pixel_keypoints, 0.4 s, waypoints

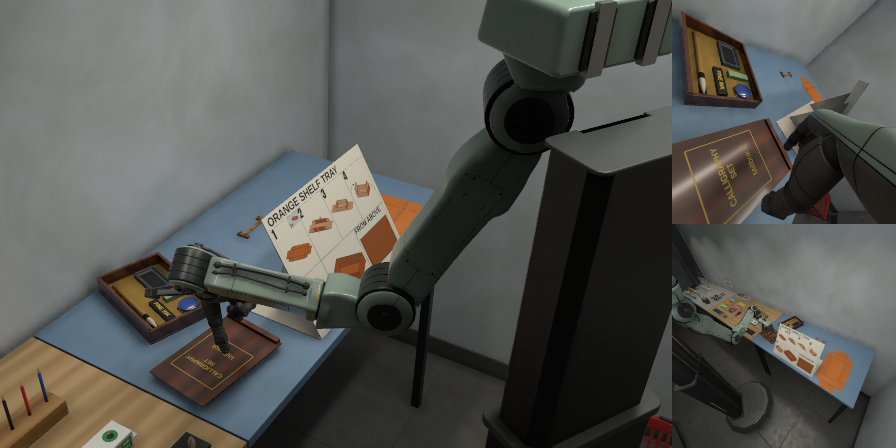R -212 212 1497, 16 85 50, 18 -52 84, 53, tips 20 6 149, 20 104 150, 8 52 90, -13 48 80. Base. Camera 1093, 2 -84 -54

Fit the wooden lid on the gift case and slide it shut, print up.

R390571515392658517406629512t500504499i500494493m500500500r500500500 B500500500
